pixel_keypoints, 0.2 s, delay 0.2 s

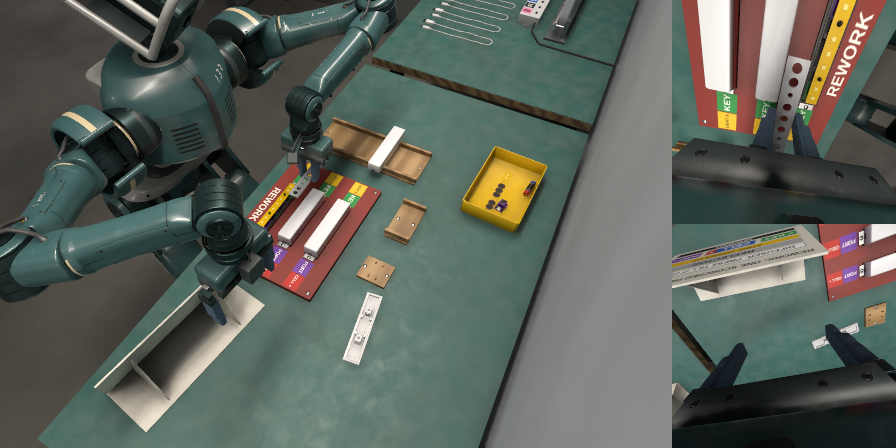R -149 107 786, 1 61 79, 56 -66 50, 110. L -64 -120 1156, 1 60 80, -87 -39 30, 24. Base. Camera 1682, -1 -61 -79

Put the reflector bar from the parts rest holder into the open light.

R395534500 L437399483436449483448458485 B500500500
